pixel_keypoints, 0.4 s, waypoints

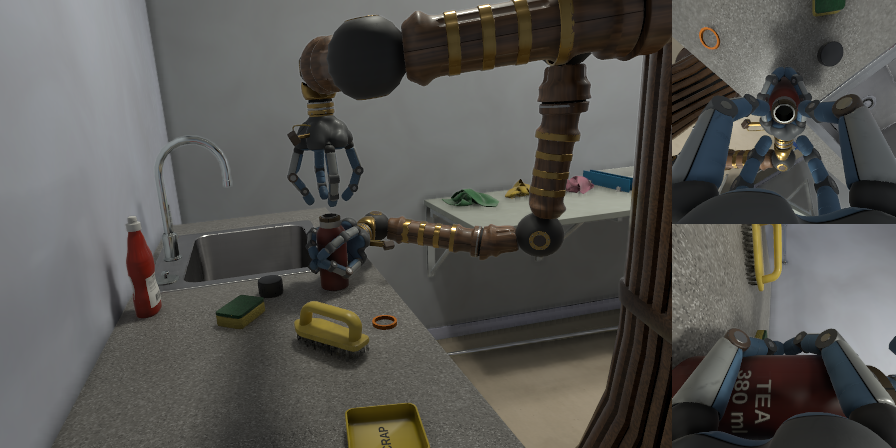R -41 80 1104, -53 26 -81, -65 -73 19, 4, tips 0 -12 169, 13 -2 169, 0 12 169, -13 -1 169. L -18 -66 1117, 8 96 26, -97 13 -21, 63, tips 0 41 179, 41 0 179, 0 -41 179, -42 0 179. Camera 453, -7 -96 -26

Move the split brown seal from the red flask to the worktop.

R508529500484556501479547499t496522484i482508490m512484491r521484487 L489410513474490512511483513t500500500i500500500m500500500r499500500
